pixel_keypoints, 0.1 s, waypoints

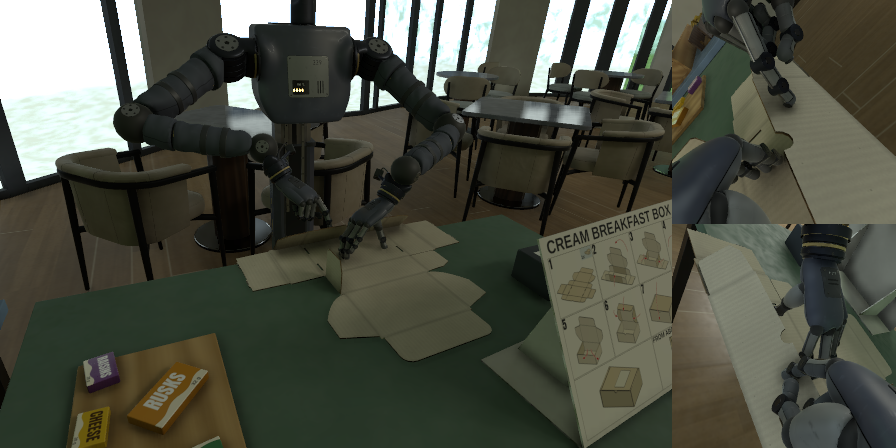R -79 1 1079, 0 91 42, 91 18 -37, 0, tips 33 78 94, 30 111 121, 5 41 64, -10 37 59, -22 37 55. L 71 62 1055, 0 95 31, 91 -13 39, 96, tips 15 13 123, 21 -106 124, 3 -108 125, -12 -107 122, -28 -105 102. Base. Camera 1311, 3 -90 -44

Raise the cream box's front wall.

R470445483467509485474511486t501500501i499505498m500500500r500500500l500500500 L526475504546536507506548507t502498501i500499500m500495500r500500500l500500500 B500500499
